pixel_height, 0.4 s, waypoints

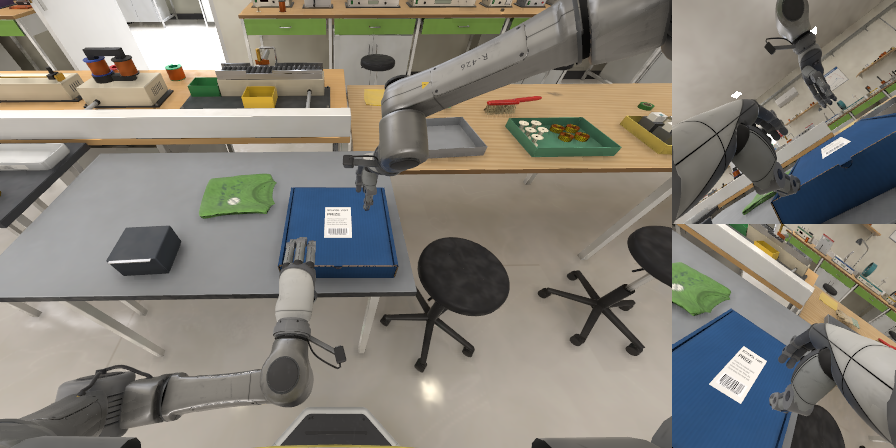R 69 447 482, -9 99 -6, -6 5 100, 50, tips 13 18 134, 25 84 135, 6 84 135, -12 85 132. L -61 504 323, 0 55 84, 0 84 -55, 69, tips 12 -8 134, 25 -93 136, 7 -93 135, -11 -94 132. Base. Head 0 49. Camera 624, 0 75 66, 100 0 0

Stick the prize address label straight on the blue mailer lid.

R380189197500500500520t498490500i500510500m500510500r500510500 L289260130497497500501t500500500i500499500m500500500r500500500 B500500500
